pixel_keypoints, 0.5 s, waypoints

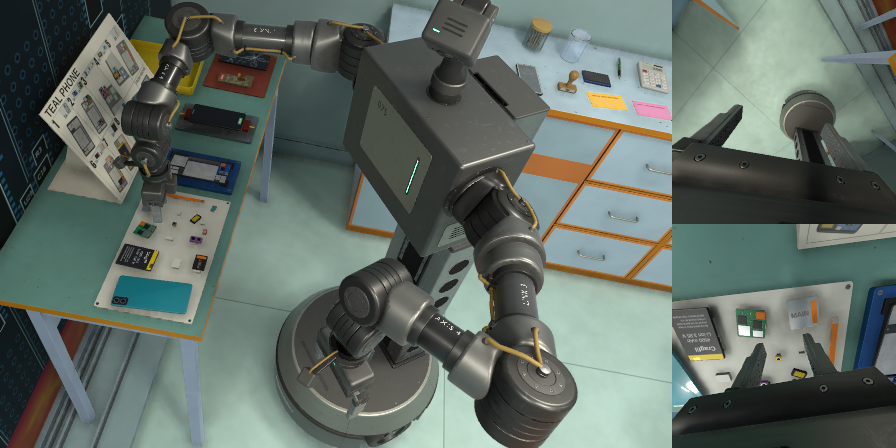R -433 -38 1454, -14 62 77, 0 -78 62, 52. L 1 277 1037, -15 62 77, -46 -73 50, 110. Base. Camera 2011, 15 -62 -77

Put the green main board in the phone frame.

R303448483301514484316482484 L511688500 B500500500
